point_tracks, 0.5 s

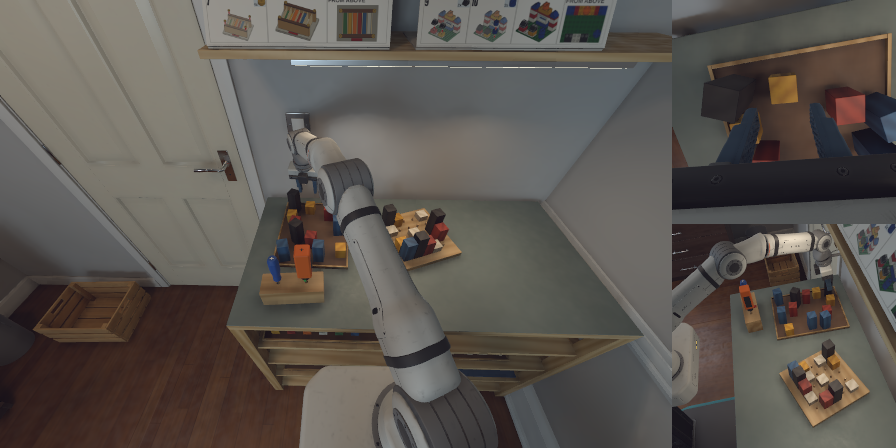R -108 -135 985, 2 56 83, 99 9 -8, 47. Base. Camera 755, 0 -69 -72
0: (303.2, 165.0, 0.885)
1: (298.6, 187.5, 0.987)
2: (315.6, 188.9, 0.982)
base: (0.000, 0.000, 0.000)

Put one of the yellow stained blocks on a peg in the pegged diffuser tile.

0: (305.1, 176.3, 0.934)
1: (300.4, 196.8, 1.035)
2: (316.6, 198.0, 1.030)
